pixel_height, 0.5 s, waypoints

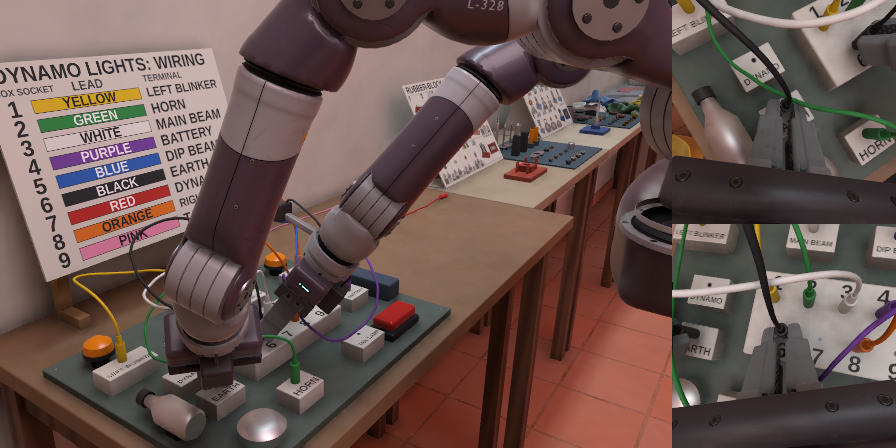R -85 399 706, -58 80 16, 27 1 96, 11. L -139 404 603, -14 81 56, 97 0 25, 11. Base. Camera 468, 0 34 94, 100 0 0

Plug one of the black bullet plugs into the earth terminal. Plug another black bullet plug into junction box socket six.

R270331061500500499490 L216379055499500499490 B500500500
